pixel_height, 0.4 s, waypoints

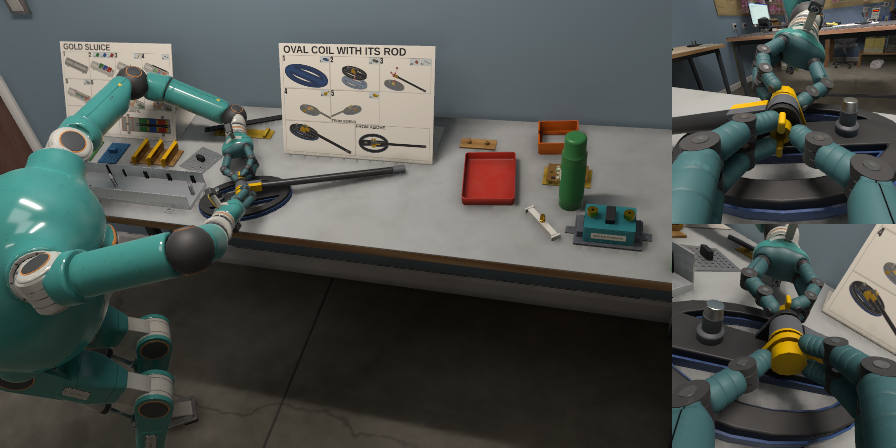R -452 1184 1377, 9 32 94, 89 -44 6, 20, tips 0 -17 145, 12 19 146, -12 21 146. L -457 1185 1458, 14 15 -98, -98 14 -12, 6, tips 0 12 145, 12 -11 146, -12 -12 146. Base. Camera 1234, -11 69 72, 99 16 0

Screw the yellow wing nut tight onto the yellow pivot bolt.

R239197043498500501485t500510496i500490497m500489497 L240176049501500480494t500488495i500510496m500508497 B500500500
